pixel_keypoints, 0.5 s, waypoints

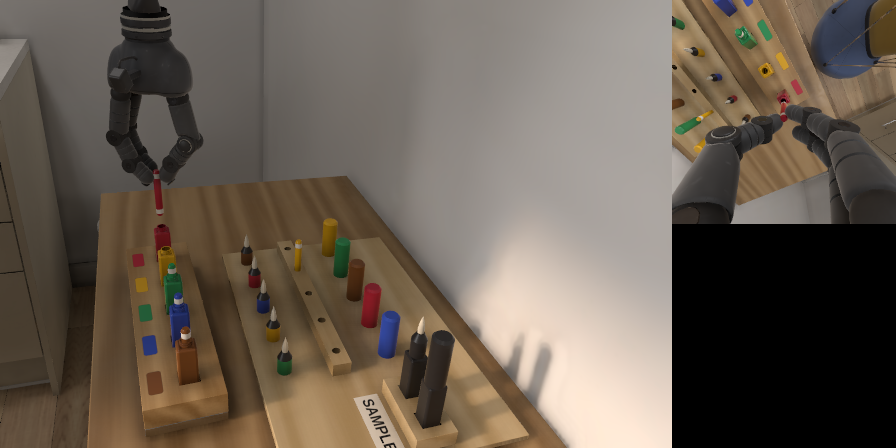R -248 -79 814, -7 88 48, -97 -18 19, 7, tips 0 -13 177, 15 10 178, -15 23 178. Camera 517, 6 -88 -47

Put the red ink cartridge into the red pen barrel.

R318304509331430509318426507t500504498i500493497m500501500
